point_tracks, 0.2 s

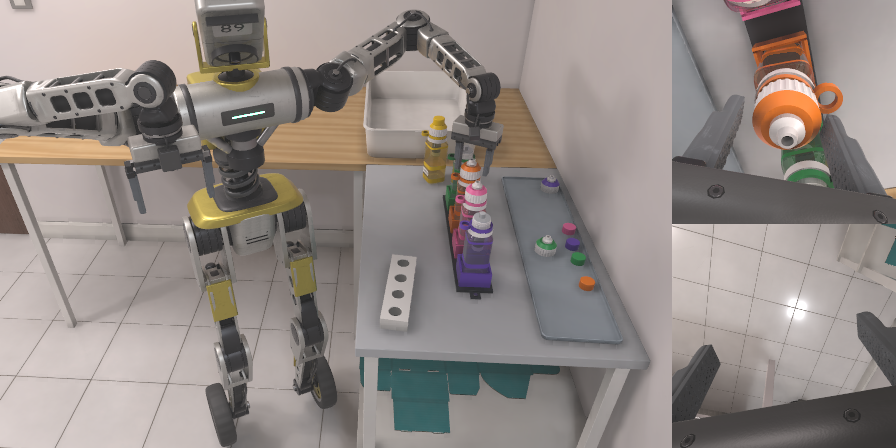R -282 -47 1001, 2 81 58, 92 -25 32, 110. L 341 -143 1419, 2 81 58, -85 -29 43, 62. Base. Camera 903, -2 -81 -58
0: (162.2, 135.0, 0.932)
1: (137.8, 205.1, 0.981)
2: (211.7, 188.0, 1.022)
10: (477.3, 122.1, 1.349)
11: (455.6, 161.9, 1.437)
12: (486.9, 170.1, 1.401)
base: (0.000, 0.000, 0.000)

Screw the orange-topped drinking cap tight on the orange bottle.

0: (162.2, 135.0, 0.932)
1: (137.7, 205.1, 0.981)
2: (211.7, 188.0, 1.022)
10: (477.0, 122.0, 1.349)
11: (454.4, 165.5, 1.422)
12: (487.6, 166.3, 1.416)
